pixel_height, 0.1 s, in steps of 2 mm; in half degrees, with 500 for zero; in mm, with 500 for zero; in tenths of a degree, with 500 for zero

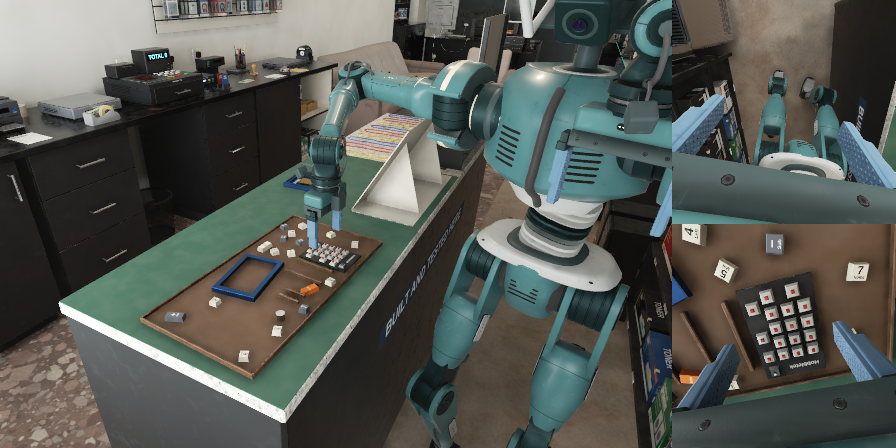R -14 522 917, 0 100 1, 52 -1 85, 92. L 339 238 495, 0 100 0, -72 0 70, 110. Base. Camera 1440, 1 48 88, 100 -2 0

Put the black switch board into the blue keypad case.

R326239451500500500497 B500500500
